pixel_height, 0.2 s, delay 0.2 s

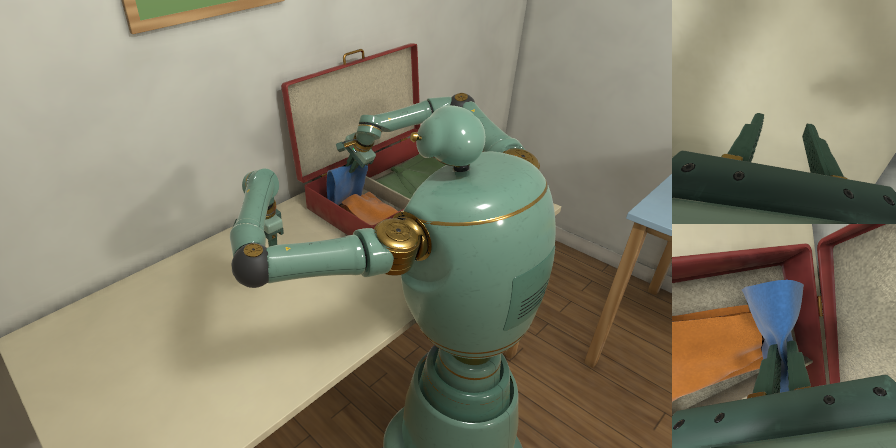R 16 859 1566, -31 88 36, -58 -48 66, 10. L -226 857 1115, -4 100 4, -63 -5 77, 50. Base. Camera 1037, -2 57 82, 100 4 0

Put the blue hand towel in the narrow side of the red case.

R356176154500500500496 L266247180500500500500 B500500500
